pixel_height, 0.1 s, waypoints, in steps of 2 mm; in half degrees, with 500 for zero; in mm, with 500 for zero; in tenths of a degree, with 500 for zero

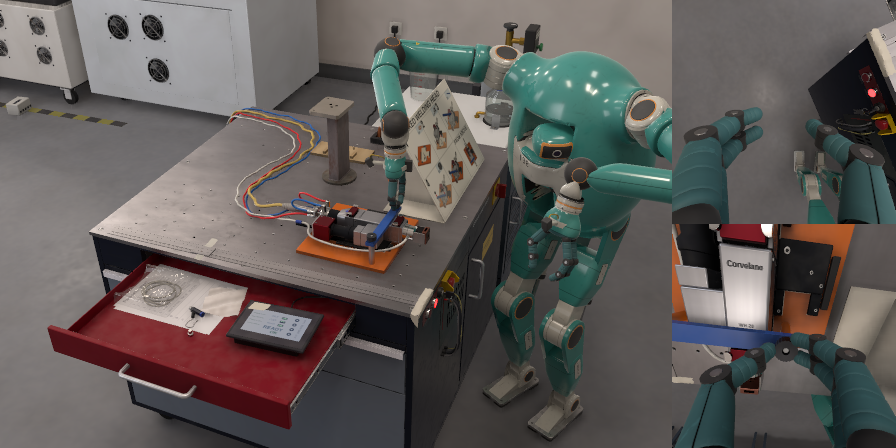R 130 1096 1833, 1 100 -1, 26 1 97, 16, tips 0 -17 145, 12 15 145, -12 17 146. L 451 1058 1453, -29 93 -24, -63 1 78, 47, tips 0 33 146, 12 -32 146, -12 -31 146. Base. Camera 2002, -2 54 84, 100 3 0

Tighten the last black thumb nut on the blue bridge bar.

R394201453500579499485t500519492i500489496m500484494 L544267472500500500499t500500500i500500500m500500500 B500500500
